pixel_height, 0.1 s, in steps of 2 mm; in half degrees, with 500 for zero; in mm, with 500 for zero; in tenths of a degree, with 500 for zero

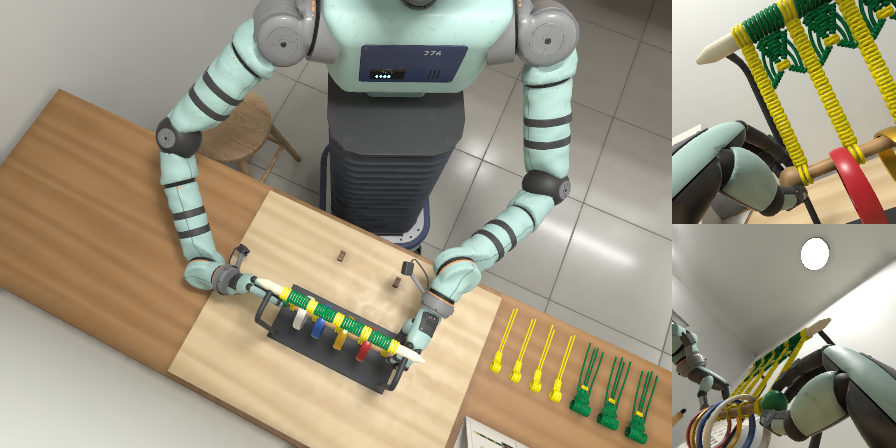R -113 960 147, 88 18 -43, 14 -98 -11, 19, tips 13 24 104, 18 56 105, 3 55 105. L 108 958 41, -54 73 -42, 13 57 81, 17, tips 13 -24 105, 18 -54 105, 3 -54 105. Base. Camera 1895, 0 95 30, 100 0 0

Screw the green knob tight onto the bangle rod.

R280298467549501475485t502512497i499492498m500496499 L392353469500500500485t504482495i499511496m500505498 B500500500
